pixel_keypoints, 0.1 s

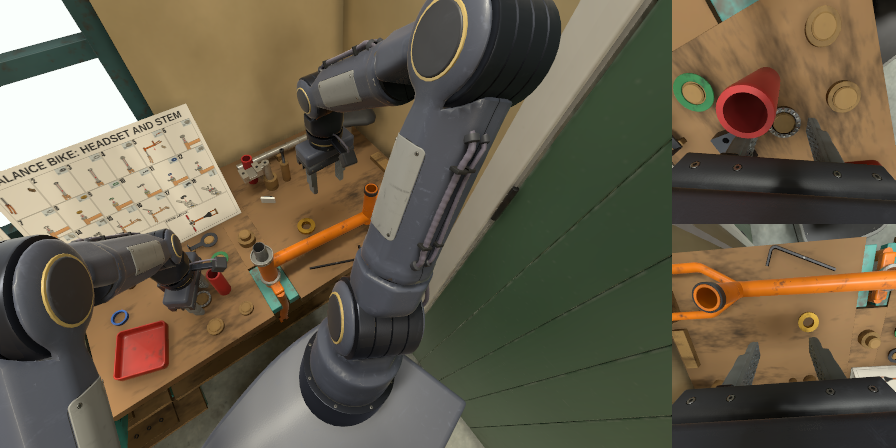R -21 -97 725, 0 55 84, -81 49 -31, 59. L -312 169 740, 0 55 84, 8 83 -54, 55. Base. Camera 1513, 0 -55 -84

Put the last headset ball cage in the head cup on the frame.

L343576500363623510366593490 B500500500
